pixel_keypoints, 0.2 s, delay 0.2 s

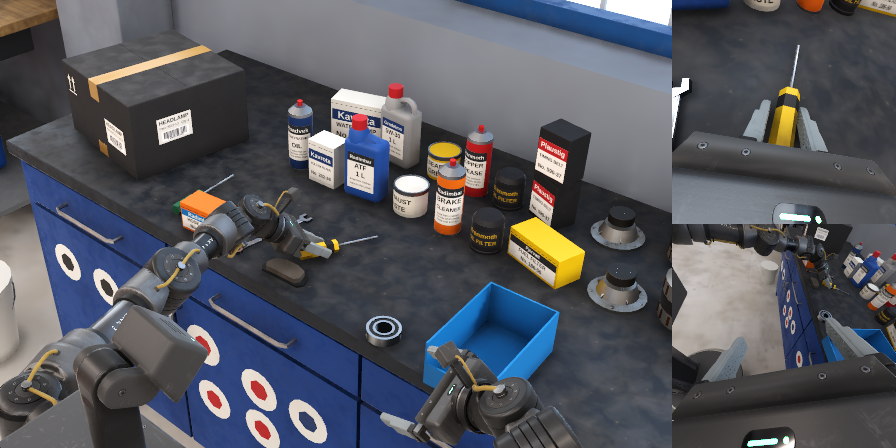R 111 232 1234, -53 -2 85, 59 -73 35, 110. L -33 53 1959, 74 33 58, 38 51 -77, 38. Camera 1161, 0 -83 -56

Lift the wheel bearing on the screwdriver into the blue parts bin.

R631764500 L444508499486537506484531491
